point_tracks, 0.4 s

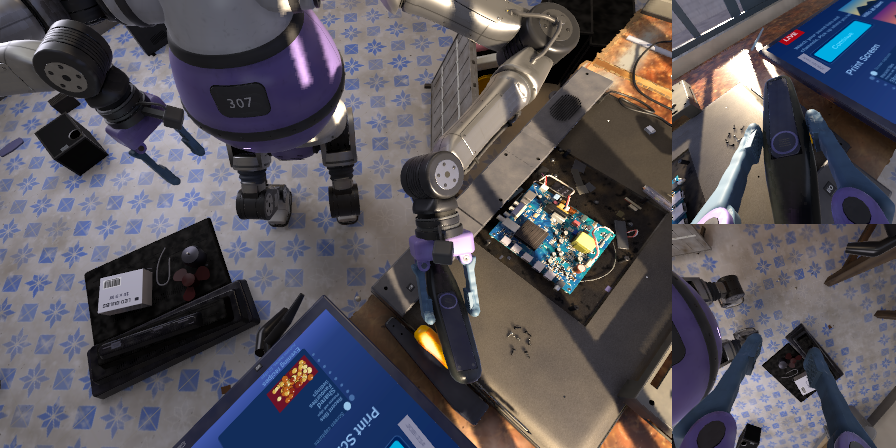R -278 -112 593, 25 46 85, -52 81 -28, 54. L 179 133 514, 18 97 14, -98 18 2, 53. Camera 663, -9 -38 -92
0: (129.8, 111.7, 0.490)
1: (194.8, 146.1, 0.603)
2: (168.4, 176.8, 0.582)
10: (438.1, 233.4, 0.497)
11: (425.7, 311.3, 0.514)
12: (471.5, 303.2, 0.513)

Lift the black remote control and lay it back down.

0: (129.9, 111.8, 0.491)
1: (194.9, 146.1, 0.603)
2: (168.5, 176.8, 0.583)
10: (449.9, 261.6, 0.506)
11: (465.9, 335.3, 0.521)
12: (497.6, 314.1, 0.528)
